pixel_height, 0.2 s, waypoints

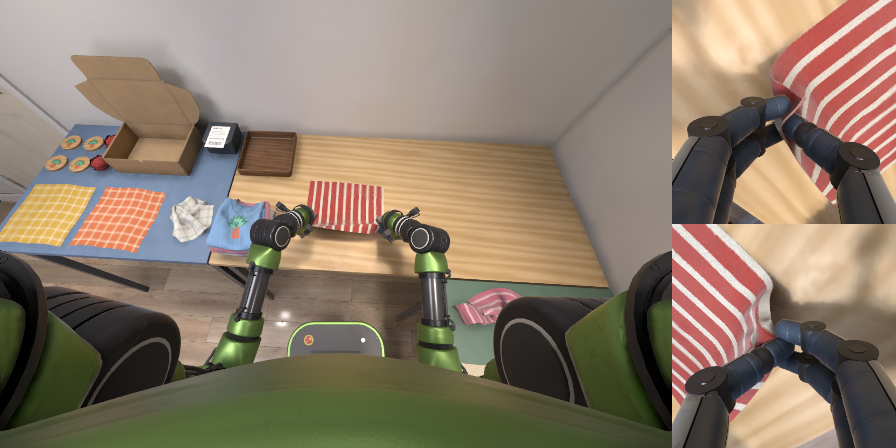R 160 761 364, -10 95 30, 64 30 -71, 0, tips 0 -1 142, 12 3 146, -12 -1 144. L -90 749 374, 10 95 31, 64 -30 71, 0, tips 0 2 145, 12 -3 146, -12 -3 147. Base. Head 0 63. Camera 829, 0 89 45, 100 0 0

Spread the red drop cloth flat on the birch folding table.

R383228070499501500500t500522485i500478487m500482489 L307223084498500500500t500471481i500522487m500525485 B500500500
